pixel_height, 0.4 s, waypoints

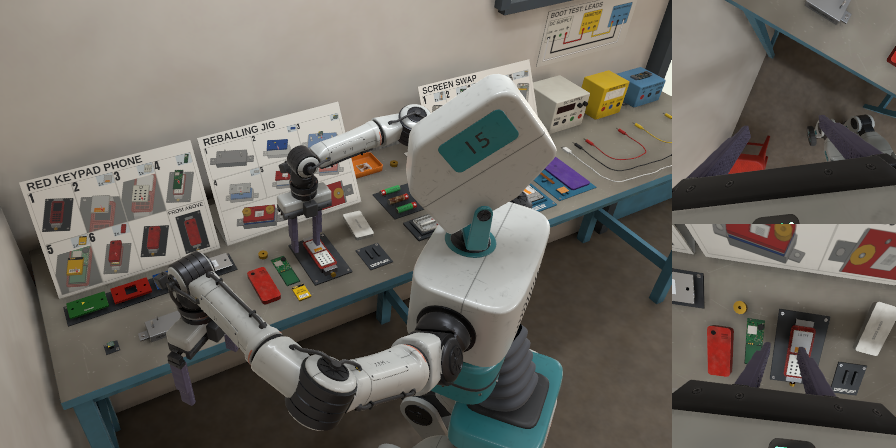R -73 1104 1221, 0 100 0, 89 0 46, 50. L -234 993 735, 0 100 0, 46 0 89, 128. Base. Camera 1166, 0 65 76, 100 -1 0

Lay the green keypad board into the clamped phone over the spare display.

R287258051500500500500 L210369173500500500500 B500500500
